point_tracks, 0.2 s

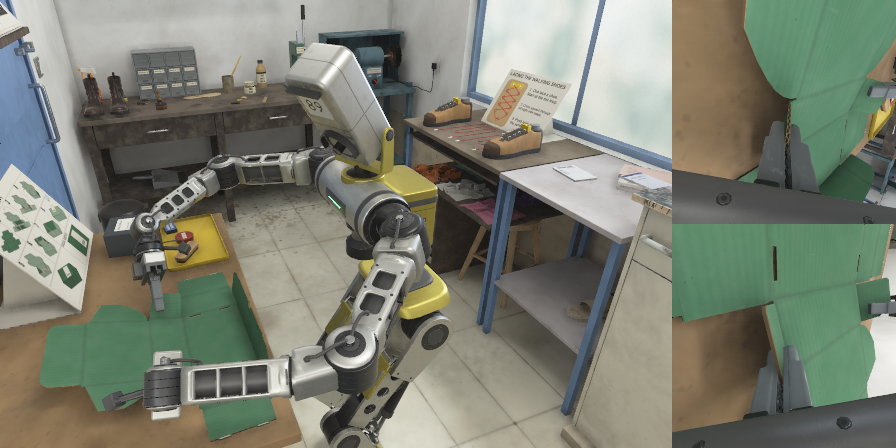R -421 198 1114, 28 91 -29, 45 -40 -80, 2. L -324 307 909, -30 27 91, -7 -96 27, 2. Base. Camera 1563, -1 -88 -48
0: (149.6, 258.8, 1.150)
1: (157.3, 307.2, 1.123)
2: (158.7, 304.8, 1.106)
10: (166.0, 383.8, 0.799)
11: (168.3, 375.4, 0.912)
12: (168.0, 387.4, 0.906)
base: (0.000, 0.000, 0.000)

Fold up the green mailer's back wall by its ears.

0: (160.2, 255.5, 1.165)
1: (159.6, 303.2, 1.121)
2: (162.7, 300.5, 1.107)
10: (182.0, 382.5, 0.802)
11: (173.3, 371.2, 0.909)
12: (170.7, 382.0, 0.904)
